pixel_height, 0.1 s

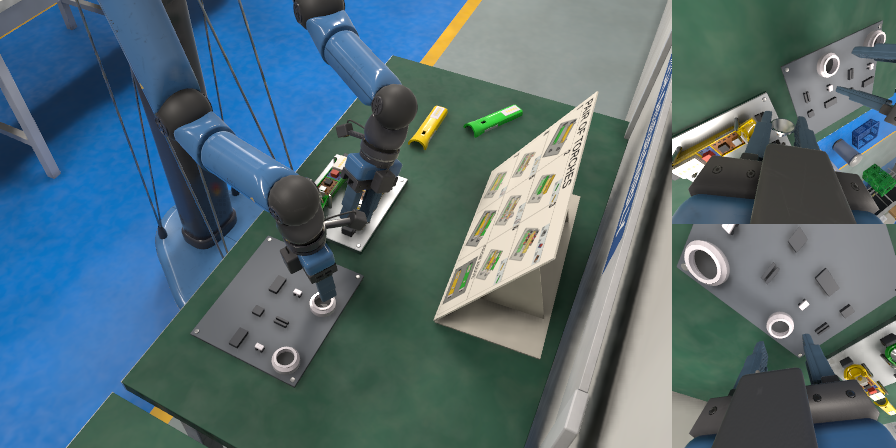R -47 866 620, 13 99 6, -46 1 89, 52. L 20 839 754, -29 92 -25, -80 -38 -47, 34. Base. Camera 940, -2 75 66, 100 2 0

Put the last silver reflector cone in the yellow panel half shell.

R317288059494495513500 L353210098502528489494 B500500500
